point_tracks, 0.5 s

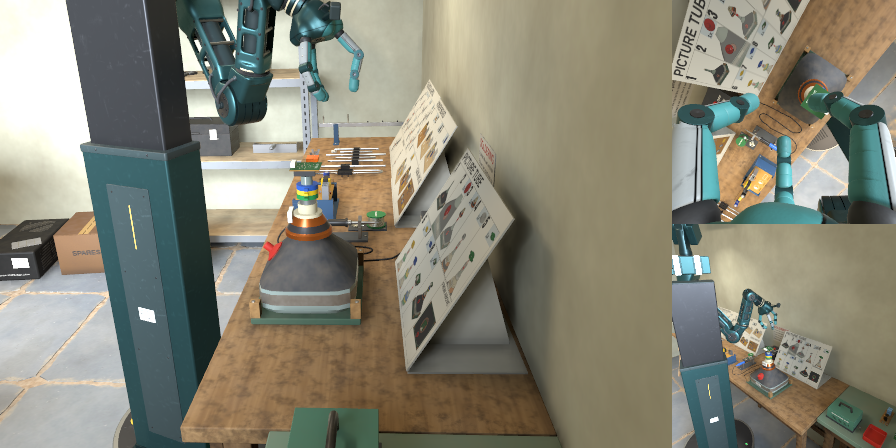R -7 -247 1104, 26 95 16, -96 25 11, 60, tips 0 -39 152, 33 19 152, -33 19 152. Base. Camera 1332, -3 -93 -36
0: (313.4, 24.0, 1.085)
1: (351.9, 83.3, 1.099)
2: (310.2, 95.1, 1.108)
3: (0.000, -0.039, 0.152)
4: (0.033, 0.019, 0.152)
5: (-0.033, 0.019, 0.152)
base: (0.000, 0.000, 0.000)

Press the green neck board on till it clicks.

0: (317.5, 20.4, 1.089)
1: (358.0, 78.0, 1.101)
2: (315.8, 91.5, 1.111)
3: (0.000, -0.040, 0.152)
4: (0.034, 0.020, 0.152)
5: (-0.034, 0.020, 0.152)
